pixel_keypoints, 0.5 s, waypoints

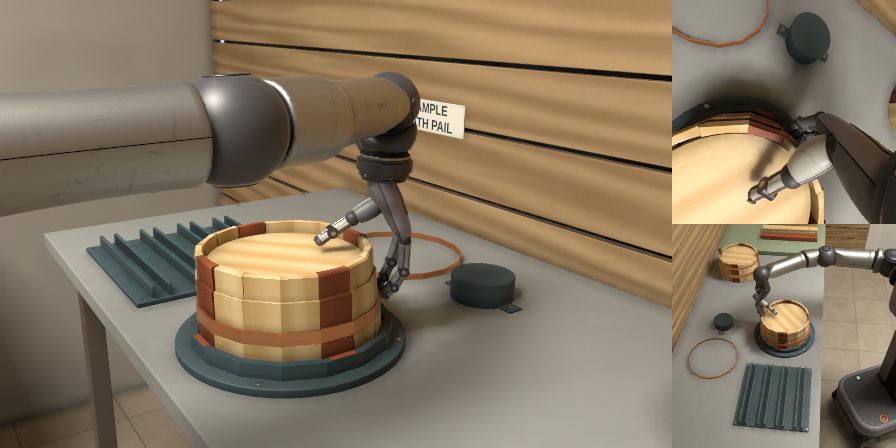R 21 48 854, -64 75 18, 77 59 25, 81, tips 12 -11 103, 17 86 105, 3 89 105, -11 90 102. Base. Camera 380, 0 -96 -29

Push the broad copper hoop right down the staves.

R580441502490522504545582500t500500501i499489502m500498500r500500500 B500500500
